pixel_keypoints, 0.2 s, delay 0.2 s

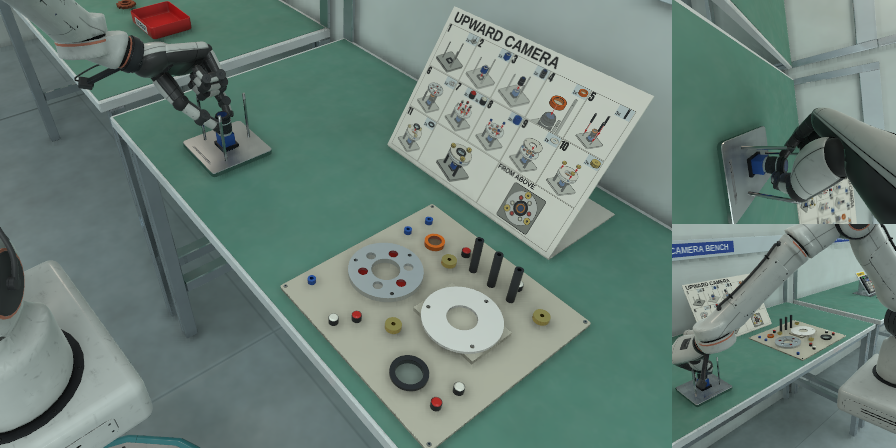R -236 -218 1184, 60 72 36, 41 -66 63, 11, tips 20 44 176, 22 92 178, 10 62 92, -14 58 82, -30 59 74. Camera 720, 0 -73 -68

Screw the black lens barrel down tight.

R357253524379339508389334498t502511497i502488497m500502498r500502498l500500499
